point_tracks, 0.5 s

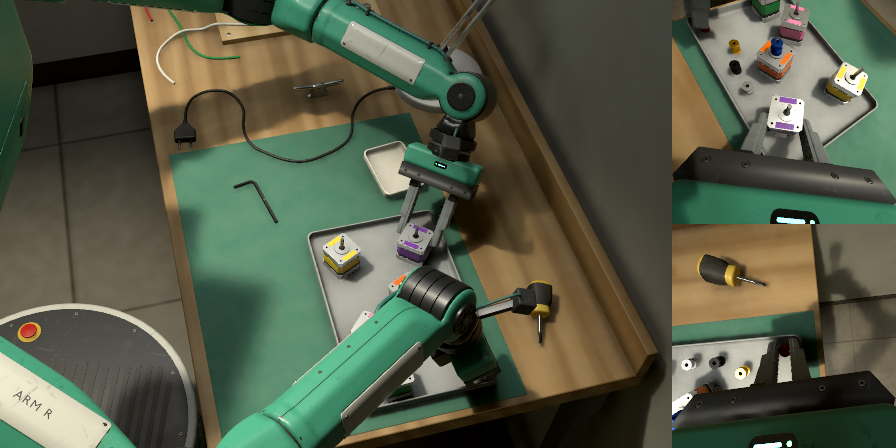R 196 183 1187, 39 44 81, 31 76 -57, 15. L 124 12 1310, -31 92 23, -89 -36 26, 42. Base. Camera 1087, 1 -60 -80
0: (456.5, 329.1, 1.090)
1: (476.3, 349.0, 1.197)
2: (487.0, 371.5, 1.177)
10: (446.3, 154.5, 1.282)
11: (399.6, 223.2, 1.318)
12: (438.2, 238.7, 1.302)
base: (0.000, 0.000, 0.000)

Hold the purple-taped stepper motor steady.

0: (452.7, 323.5, 1.095)
1: (470.8, 339.4, 1.206)
2: (485.5, 371.3, 1.178)
10: (446.1, 154.4, 1.282)
11: (401.5, 224.0, 1.317)
12: (436.4, 237.8, 1.302)
